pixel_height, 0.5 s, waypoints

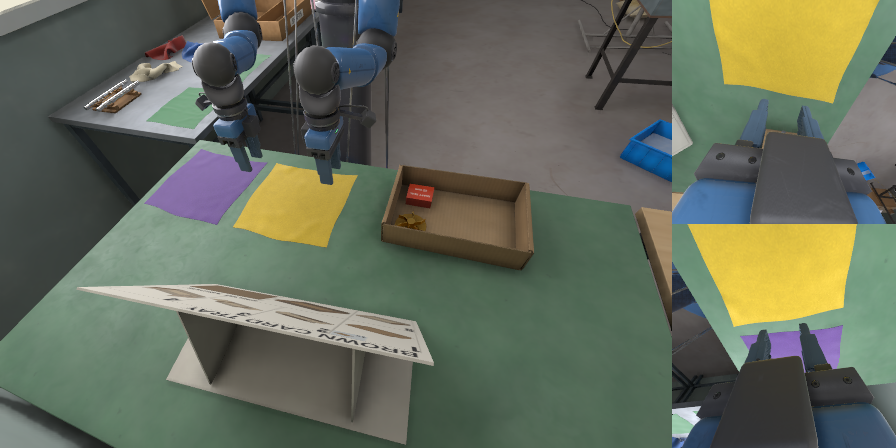R -249 462 607, 1 100 0, -32 0 -95, 43. L -53 461 543, 1 100 0, 32 0 95, 44. Base. Camera 578, -7 76 64, 100 9 0

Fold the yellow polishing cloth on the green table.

R256179049 L331187066 B500500500
